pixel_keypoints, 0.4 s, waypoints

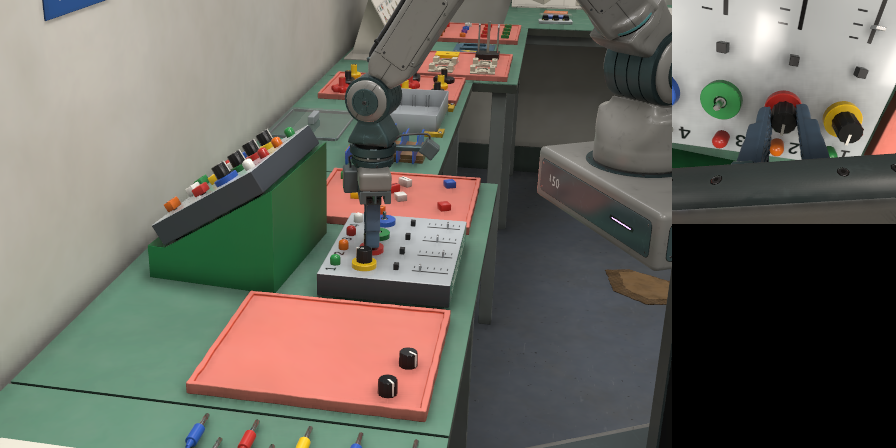R 56 19 1502, 0 93 37, 5 37 -93, 22. Base. Camera 1420, 0 -93 -37

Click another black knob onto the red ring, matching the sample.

R535404499533504503536523495 B500500500
